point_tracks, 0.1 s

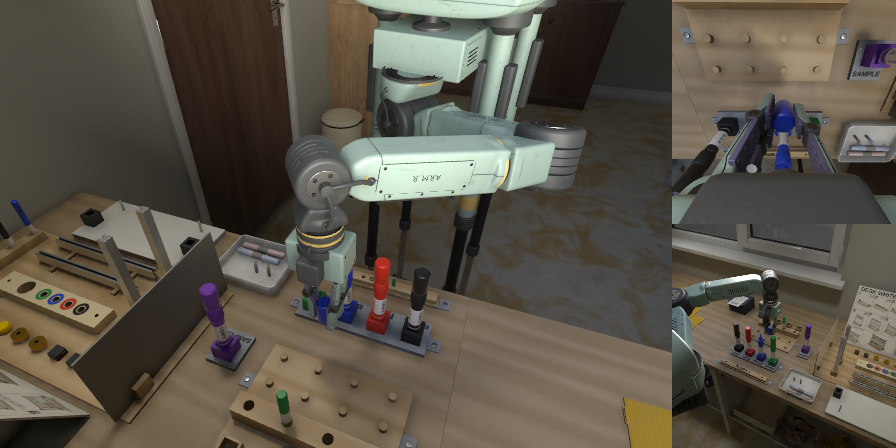R -18 132 622, 1 79 61, -92 -22 31, 23. Base. Camera 1355, -2 -78 -62
0: (320.5, 250.5, 0.548)
1: (336.1, 312.1, 0.615)
2: (310.9, 304.1, 0.629)
base: (0.000, 0.000, 0.000)

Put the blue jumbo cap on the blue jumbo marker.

0: (328.6, 216.2, 0.548)
1: (336.7, 279.3, 0.619)
2: (324.9, 275.9, 0.625)
